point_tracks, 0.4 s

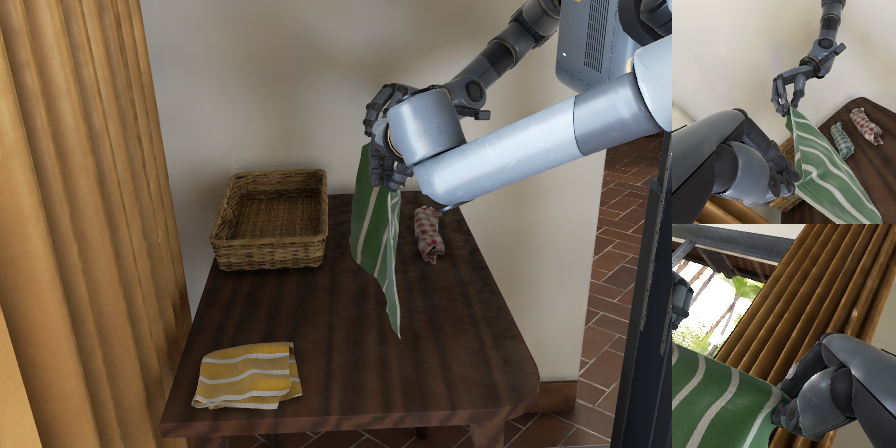R 79 -163 1204, -62 75 -23, -55 -63 -55, 0, tips 15 40 124, 24 49 124, 6 52 126, -13 48 121. L 87 -62 972, -11 66 75, 7 75 -65, 0, tips 15 -45 124, 24 -51 125, 6 -50 126, -13 -47 121. Base. Camera 648, -4 -92 -40
0: (419.5, 83.7, 1.231)
1: (382.1, 134.9, 1.209)
2: (376.3, 127.0, 1.198)
3: (0.015, 0.040, 0.124)
4: (0.024, 0.049, 0.124)
5: (0.006, 0.052, 0.126)
6: (-0.013, 0.048, 0.121)
10: (411.9, 114.8, 0.883)
11: (396.3, 184.8, 0.966)
12: (394.5, 174.9, 0.979)
13: (0.015, -0.045, 0.124)
14: (0.024, -0.051, 0.125)
15: (0.006, -0.050, 0.126)
16: (-0.013, -0.047, 0.121)
base: (0.000, 0.000, 0.000)

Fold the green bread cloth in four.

0: (419.5, 83.6, 1.232)
1: (382.2, 134.9, 1.209)
2: (376.4, 126.9, 1.198)
3: (0.021, 0.072, 0.109)
4: (0.022, 0.031, 0.116)
5: (0.006, 0.039, 0.119)
6: (-0.012, 0.047, 0.121)
10: (411.9, 114.8, 0.883)
11: (396.3, 184.8, 0.965)
12: (394.5, 174.9, 0.979)
13: (0.021, -0.076, 0.108)
14: (0.022, -0.031, 0.116)
15: (0.006, -0.038, 0.120)
